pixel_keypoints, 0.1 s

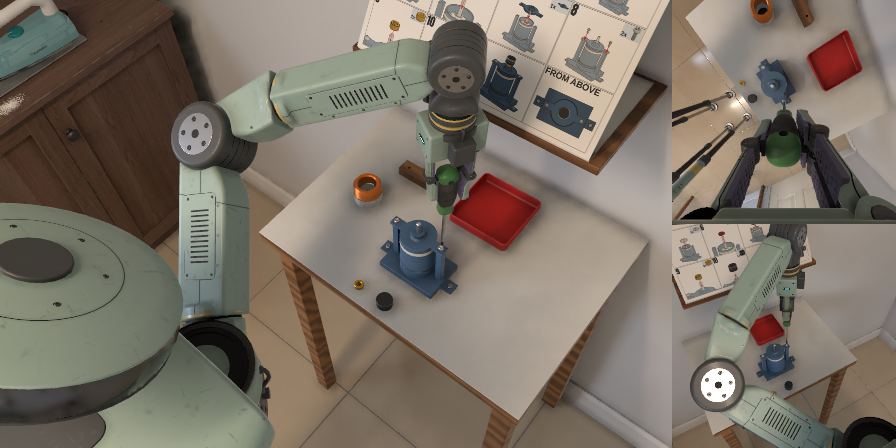R 166 -58 990, 8 57 82, 95 -28 10, 31. Base. Camera 1064, -10 -58 -81

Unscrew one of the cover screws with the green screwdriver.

R612361500602440505615442495 B500500500
